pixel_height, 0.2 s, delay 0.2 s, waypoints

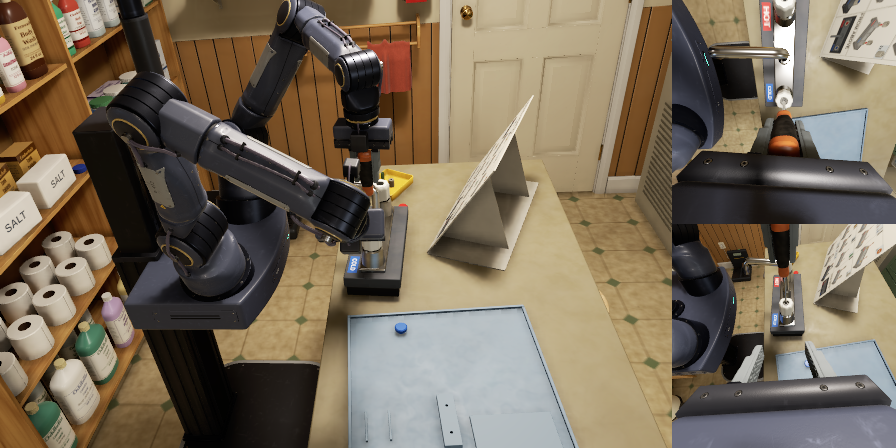R -20 587 811, 7 71 70, 100 0 -9, 58. L 8 574 1002, 0 100 0, 97 0 -25, 29. Base. Camera 867, -6 57 82, 100 10 0

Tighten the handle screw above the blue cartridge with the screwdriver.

R356234281500500500500 L367176288500613501471 B500500500
